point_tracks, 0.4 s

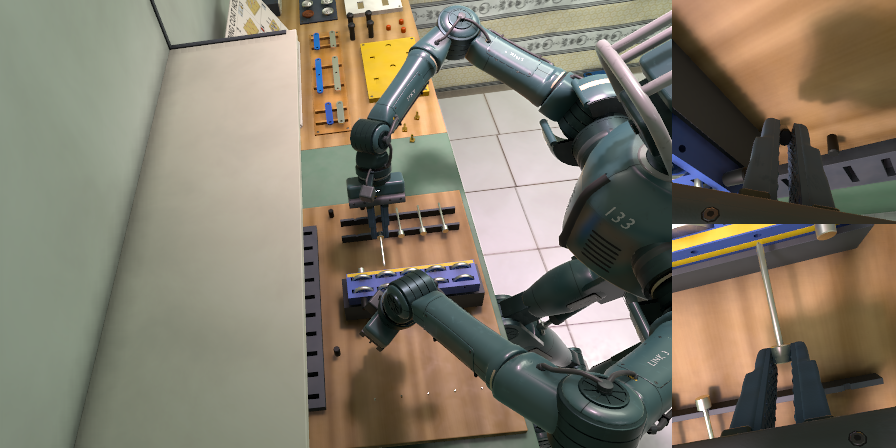R 90 15 1114, 12 86 50, -99 12 4, 13. L 77 195 992, -18 43 89, -62 65 -44, 9. Base. Camera 969, -11 -63 -77
0: (373.6, 178.3, 1.054)
1: (386.5, 229.5, 1.113)
2: (370.8, 231.3, 1.115)
10: (395.0, 310.4, 0.886)
11: (372.1, 334.8, 0.986)
12: (381.2, 323.3, 0.998)
base: (0.000, 0.000, 0.000)

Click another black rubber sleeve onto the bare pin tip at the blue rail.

0: (373.6, 178.4, 1.053)
1: (383.4, 229.9, 1.113)
2: (373.8, 231.0, 1.114)
10: (407.8, 344.5, 0.872)
11: (377.8, 327.1, 0.986)
12: (391.2, 320.8, 0.991)
